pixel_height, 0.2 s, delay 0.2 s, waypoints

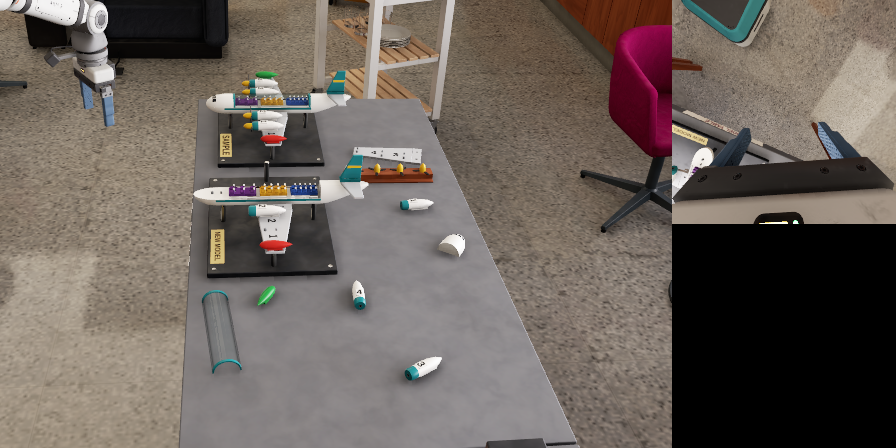R -499 846 1690, 0 100 0, -63 0 78, 96. Base. Camera 1073, 3 55 83, 100 -5 0

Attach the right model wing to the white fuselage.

R097111228500499500500 B574500437
